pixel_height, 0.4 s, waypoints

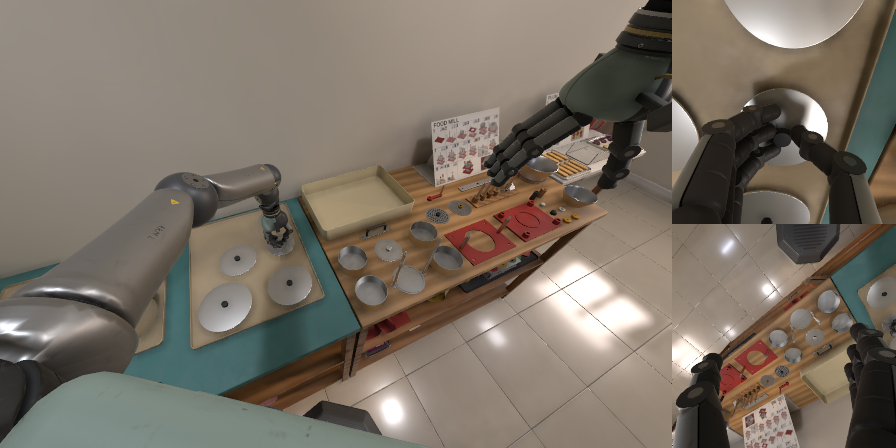R 310 205 286, 0 100 0, -98 0 18, 126, tips 0 -75 145, 23 74 147, 0 74 147, -23 74 147. L -216 723 579, 1 100 0, 92 -1 38, 13, tips 0 15 146, 23 -12 146, 0 -16 147, -23 -9 147. Base. Camera 753, 0 74 67, 100 0 0

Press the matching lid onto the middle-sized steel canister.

R551172548t500500500i500500500m500500500r500500500 L279240022499500500487t500497499i500507500m500502499r500501500 B500500500
